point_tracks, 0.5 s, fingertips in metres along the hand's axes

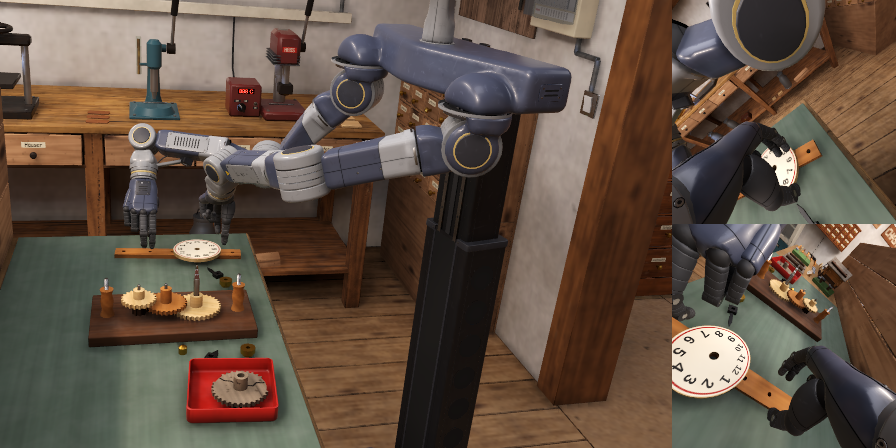R -447 32 1722, -9 92 38, 17 39 -91, 48, tips 15 15 124, 24 79 126, 6 78 125, -10 40 66, -21 39 60. L -268 22 1713, -8 92 38, 25 39 -89, 48, tips 15 -16 124, 23 -78 126, 6 -78 126, -10 -40 66, -21 -39 60. Base. Camera 777, 9 -92 -38
0: (147.6, 189.3, 1.676)
1: (148.8, 230.7, 1.752)
2: (147.0, 242.3, 1.691)
3 thumb: (0.015, 0.015, 0.124)
4 index: (0.024, 0.079, 0.126)
5 middle: (0.006, 0.078, 0.125)
6 ring: (-0.010, 0.040, 0.066)
7 little: (-0.021, 0.039, 0.060)
10: (223.5, 184.9, 1.667)
11: (223.7, 238.2, 1.682)
12: (220.7, 226.8, 1.743)
13 thumb: (0.015, -0.016, 0.124)
14 index: (0.023, -0.078, 0.126)
15 middle: (0.006, -0.078, 0.126)
16 ring: (-0.010, -0.040, 0.066)
17 little: (-0.021, -0.039, 0.060)
base: (0.000, 0.000, 0.000)

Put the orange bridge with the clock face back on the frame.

0: (147.6, 189.2, 1.676)
1: (148.8, 230.7, 1.752)
2: (147.0, 242.2, 1.691)
3 thumb: (0.015, 0.016, 0.124)
6 ring: (-0.010, 0.040, 0.065)
10: (231.8, 191.7, 1.714)
11: (230.7, 243.5, 1.728)
12: (229.5, 232.2, 1.790)
13 thumb: (0.014, -0.015, 0.124)
17 little: (-0.021, -0.039, 0.059)
